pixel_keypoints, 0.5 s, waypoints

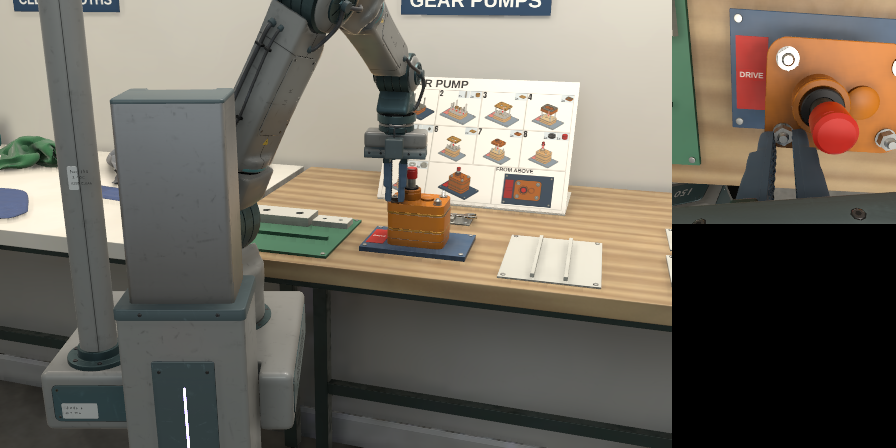R 110 -55 1432, 0 95 31, 98 5 -17, 12. Camera 492, -1 -95 -31

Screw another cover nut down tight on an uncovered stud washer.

R556359503553451508557455499
